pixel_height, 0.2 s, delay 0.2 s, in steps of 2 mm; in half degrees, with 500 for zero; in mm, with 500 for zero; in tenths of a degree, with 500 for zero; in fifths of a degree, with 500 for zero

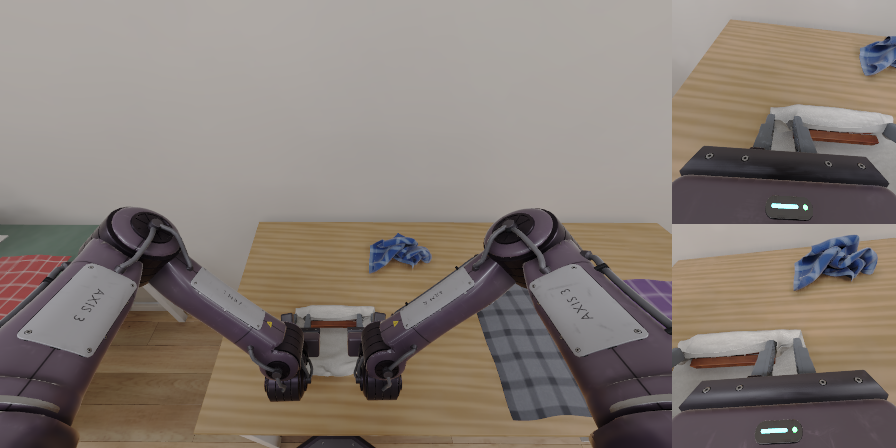R 82 667 298, -1 58 82, 100 0 1, 26. L -94 667 297, 0 57 82, 100 0 0, 26. Base. Head 0 45. Camera 1533, 0 71 70, 100 0 0

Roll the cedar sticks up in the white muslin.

R366318433500500500500 L300319433500500500500 E500500
